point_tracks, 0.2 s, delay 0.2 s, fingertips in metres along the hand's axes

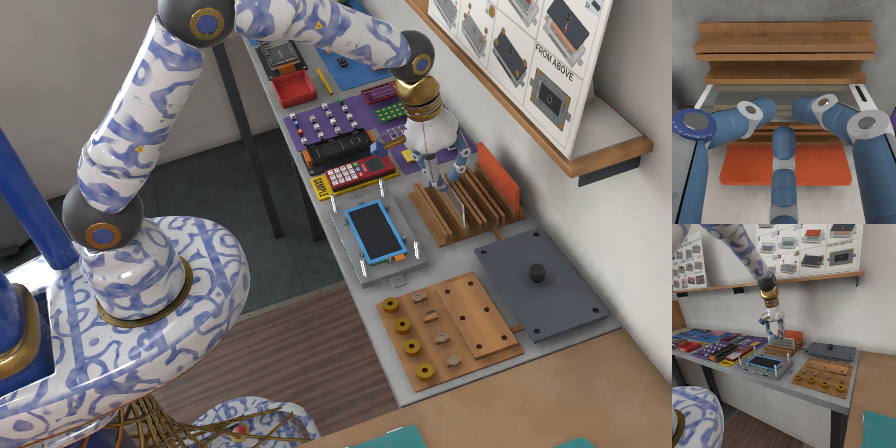R 186 -79 1166, 31 67 67, 23 -74 64, 15, tips 0 -15 146, 13 7 146, -14 8 147. Base. Camera 1695, -17 -72 -68
0: (427.6, 123.6, 1.085)
1: (441.3, 184.2, 1.155)
2: (443.8, 170.3, 1.177)
3 thumb: (0.000, -0.015, 0.146)
4 index: (0.013, 0.007, 0.146)
5 middle: (-0.014, 0.008, 0.147)
base: (0.000, 0.000, 0.000)

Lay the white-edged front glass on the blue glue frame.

0: (428.4, 128.8, 1.093)
1: (442.4, 186.8, 1.165)
2: (444.2, 176.6, 1.181)
3 thumb: (0.000, -0.011, 0.146)
4 index: (0.009, 0.005, 0.146)
5 middle: (-0.008, 0.005, 0.147)
